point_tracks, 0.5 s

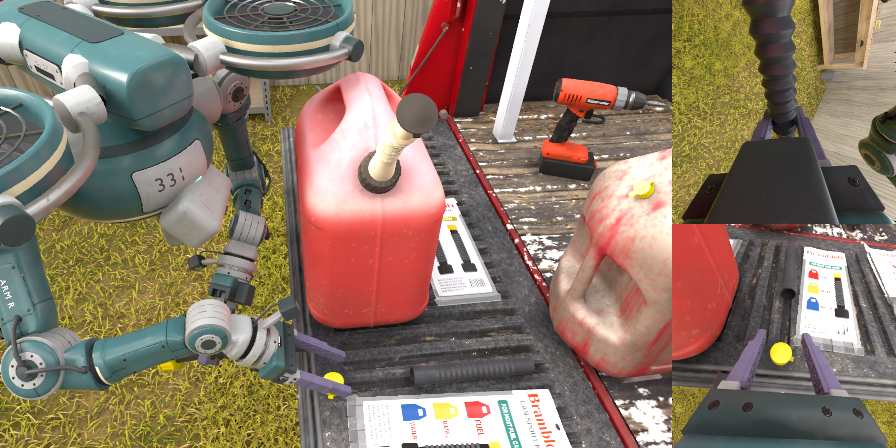R 5 231 789, 77 41 48, 12 65 -75, 52. L -213 225 853, -24 94 -23, -19 -28 -94, 31. Camera 1516, 0 -75 -66
0: (274.6, 349.1, 0.731)
1: (335.6, 351.8, 0.816)
2: (341.6, 392.0, 0.762)
10: (229.2, 287.3, 0.881)
11: (202.4, 356.0, 0.829)
12: (215.1, 356.9, 0.877)

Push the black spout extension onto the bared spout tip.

0: (336.6, 335.7, 0.729)
1: (394.0, 343.3, 0.809)
2: (404.6, 380.3, 0.750)
10: (229.5, 287.1, 0.881)
11: (206.5, 356.0, 0.843)
12: (211.8, 356.4, 0.863)
